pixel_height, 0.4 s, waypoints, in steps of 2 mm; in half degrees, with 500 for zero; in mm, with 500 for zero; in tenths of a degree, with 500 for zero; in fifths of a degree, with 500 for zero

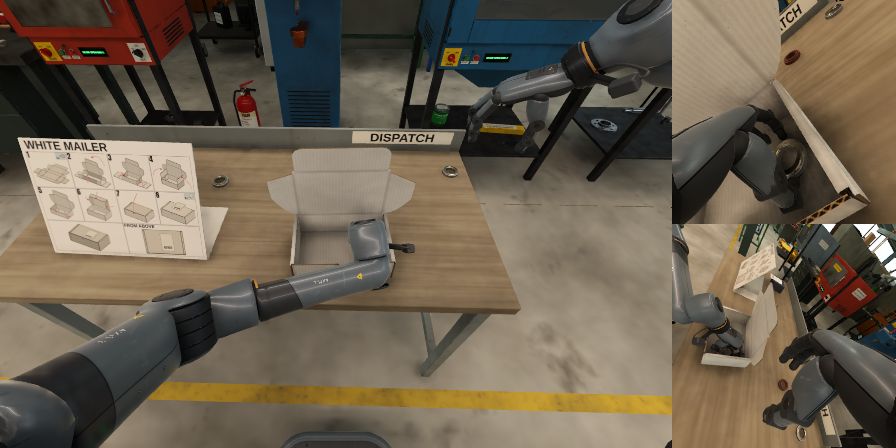R 300 316 472, 0 100 2, -87 -1 50, 66, tips 17 5 123, 27 88 125, 6 88 124, -16 88 121. L 80 654 455, 1 100 0, 2 0 -100, 36, tips 17 -11 116, 27 -82 117, 6 -45 64, -14 -42 57. Base. Head 0 50. Camera 1466, 0 77 64, 100 0 0

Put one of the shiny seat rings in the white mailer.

R497138575500500500501t500500500i500499500r500500500 L365246415500500500503t500502501i500499502m500501506r500502507 B500500500
